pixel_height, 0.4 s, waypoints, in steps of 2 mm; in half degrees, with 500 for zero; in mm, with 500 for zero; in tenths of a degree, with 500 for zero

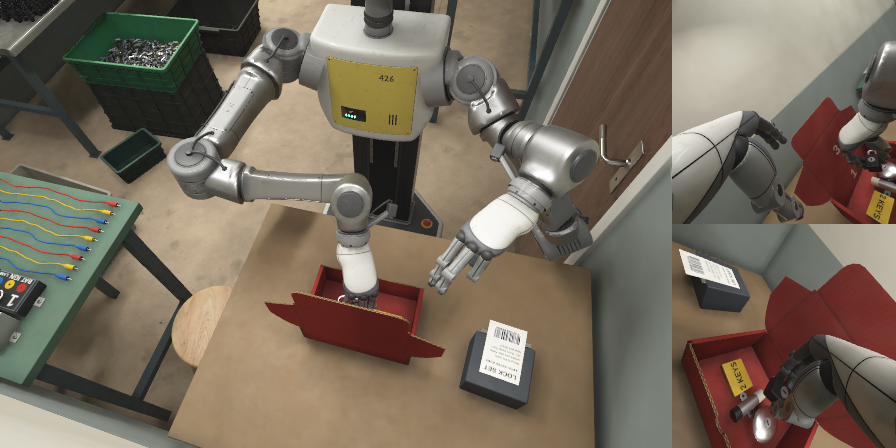R -12 835 344, -15 99 -3, 19 0 -98, 25, tips 15 28 134, 26 70 135, 7 68 136, -11 46 60. L 153 637 305, -29 92 -26, 69 39 61, 85, tips 10 0 134, 25 -102 135, 7 -102 136, -11 -43 71. Base. Camera 1808, -6 84 53, 100 7 0

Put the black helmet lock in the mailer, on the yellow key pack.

R392303484500518498485t498519495i499493498m499489496r500500500 L455268585500500500501t500500500i500500500m500499500r500500500 B500500500
